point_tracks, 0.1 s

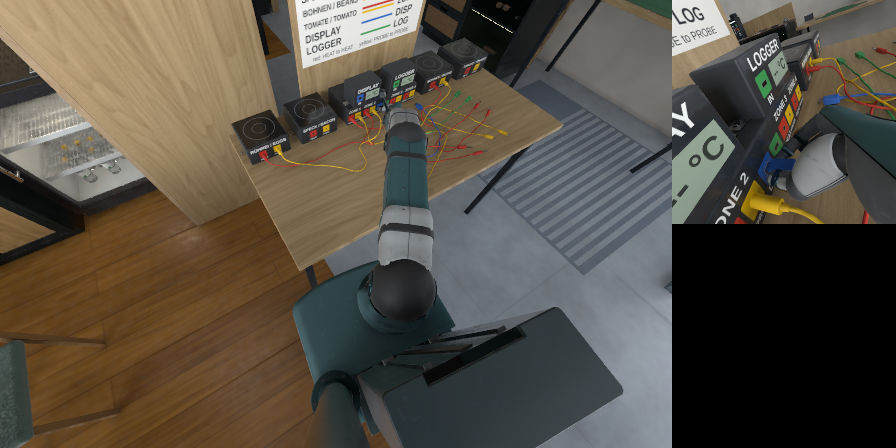R 200 -503 1101, -49 -37 79, 85 -39 35, 2, tips 14 36 123, 17 62 125, 6 45 63. Base. Head -22 62. Camera 1579, 0 -47 -88
0: (400.2, 107.5, 1.006)
1: (379.0, 107.8, 1.097)
2: (383.1, 106.6, 1.105)
3: (0.014, 0.036, 0.123)
4: (0.017, 0.062, 0.125)
5: (0.006, 0.045, 0.063)
base: (0.000, 0.000, 0.000)
head: (-0.385, 1.083)

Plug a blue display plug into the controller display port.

0: (401.0, 109.3, 1.003)
1: (380.0, 109.3, 1.095)
2: (383.7, 108.3, 1.102)
3: (0.017, 0.056, 0.116)
4: (0.019, 0.042, 0.117)
5: (0.006, 0.046, 0.063)
